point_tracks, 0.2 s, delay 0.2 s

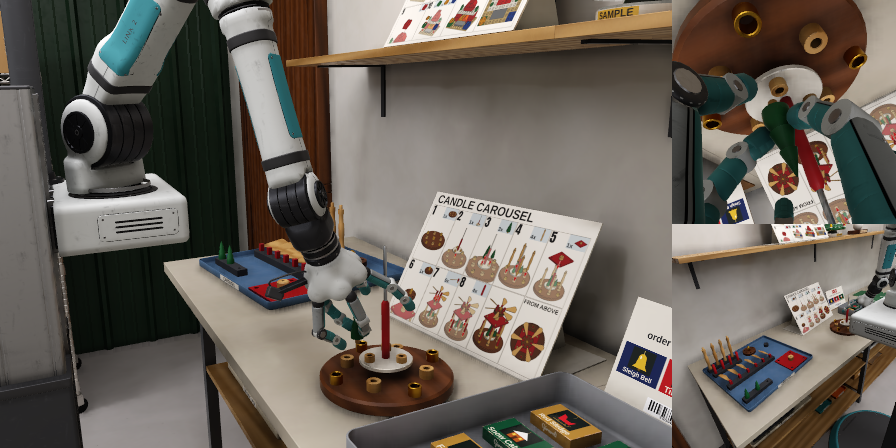R 36 165 1017, 37 79 49, 67 -59 45, 131, tips 0 -43 146, 16 -4 147, 52 72 147, -52 72 147, -14 -4 147. Base. Camera 506, -2 -98 -22
0: (329.8, 267.9, 0.959)
1: (325.7, 354.6, 0.983)
2: (386.0, 293.7, 1.052)
3: (0.000, -0.043, 0.146)
4: (0.016, -0.004, 0.147)
5: (0.052, 0.072, 0.147)
6: (-0.052, 0.072, 0.147)
7: (-0.014, -0.004, 0.147)
base: (0.000, 0.000, 0.000)

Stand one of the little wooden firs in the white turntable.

0: (344.2, 278.2, 0.982)
1: (339.6, 362.9, 1.006)
2: (397.8, 302.8, 1.075)
4: (0.011, -0.003, 0.145)
5: (0.053, 0.072, 0.146)
6: (-0.053, 0.072, 0.146)
7: (-0.009, -0.003, 0.145)
